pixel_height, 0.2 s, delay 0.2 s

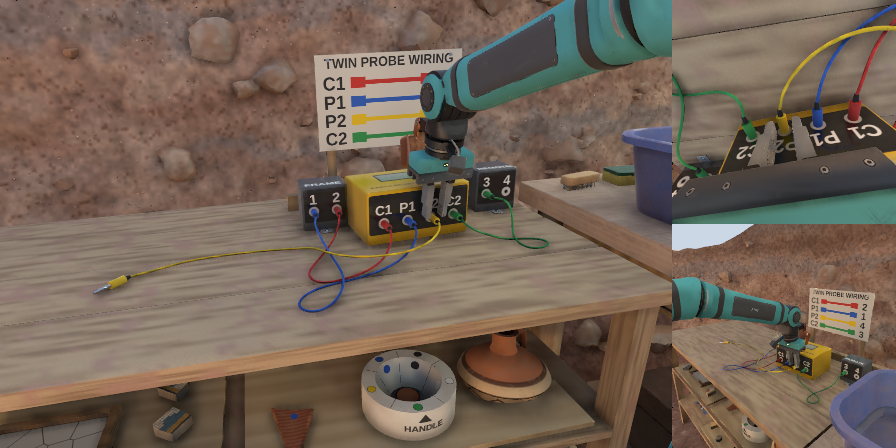R 179 289 827, -5 98 18, -96 0 -29, 23. Camera 355, -2 35 94, 100 5 0

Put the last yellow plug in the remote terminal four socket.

R417175144500468500500
